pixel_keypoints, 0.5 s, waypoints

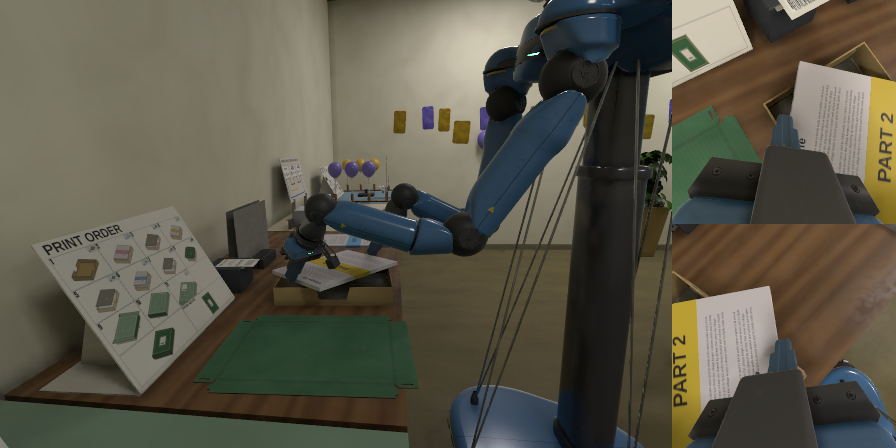R 115 86 1174, -34 73 59, 74 -18 65, 0. L -116 133 967, -37 74 56, 73 -15 67, 0. Base. Camera 395, -4 -98 -19

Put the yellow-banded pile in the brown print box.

R553493501533537492538534499 L467524490455572489449575488 B500500500
